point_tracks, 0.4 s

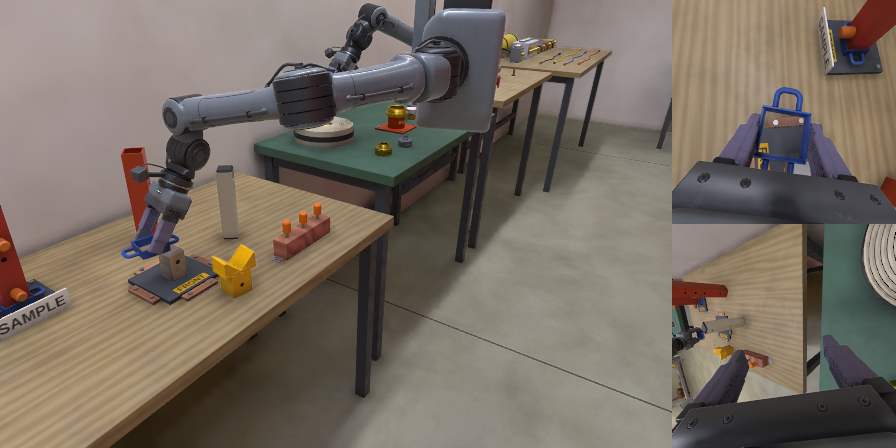R -18 -432 1588, -46 89 -2, 34 19 92, 94. L -392 37 1016, -41 91 6, -67 -34 66, 59. Base. Camera 629, 1 -89 -45
0: (346.1, 59.6, 1.590)
1: (323.2, 83.9, 1.535)
2: (335.3, 99.2, 1.640)
10: (171.0, 188.6, 1.009)
11: (141.3, 234.0, 1.042)
12: (156.7, 247.6, 0.989)
base: (0.000, 0.000, 0.000)

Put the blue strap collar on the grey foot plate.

0: (346.2, 52.6, 1.579)
1: (323.1, 76.8, 1.525)
2: (335.2, 92.6, 1.630)
10: (170.9, 188.5, 1.009)
11: (142.1, 234.7, 1.038)
12: (155.5, 246.7, 0.993)
